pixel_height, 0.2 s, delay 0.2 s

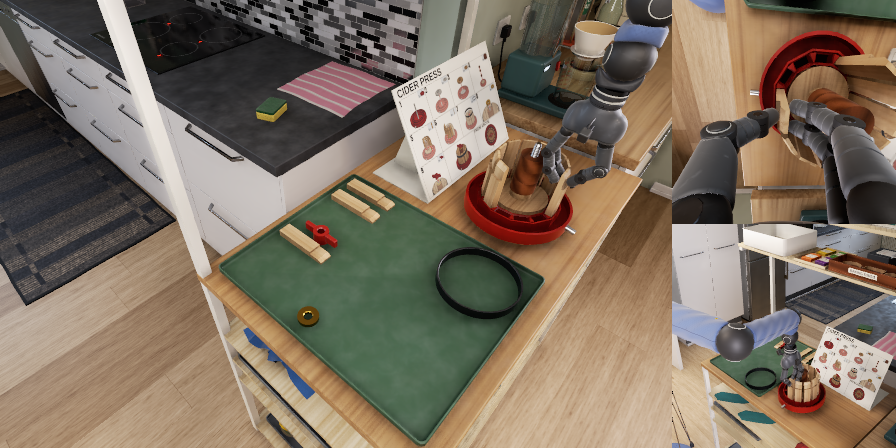R 498 574 745, -4 100 4, -73 -5 68, 11, tips 0 -18 176, 15 16 178, -15 16 178. Base. Camera 736, -1 69 72, 100 1 0

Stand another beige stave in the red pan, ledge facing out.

R569166186500497500506t500495500i500505500m500505500 B500500500
